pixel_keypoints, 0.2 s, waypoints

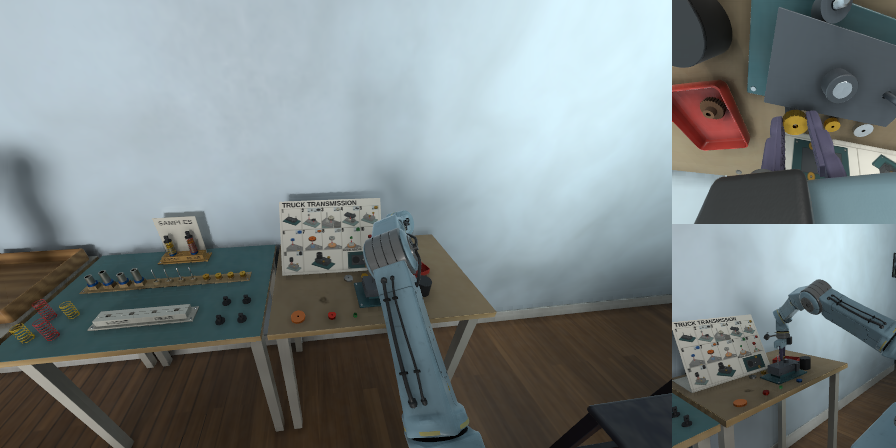R 216 166 921, 0 86 51, -84 28 -46, 23. Camera 1488, 0 -86 -51

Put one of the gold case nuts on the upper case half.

R560527494558565484553565504
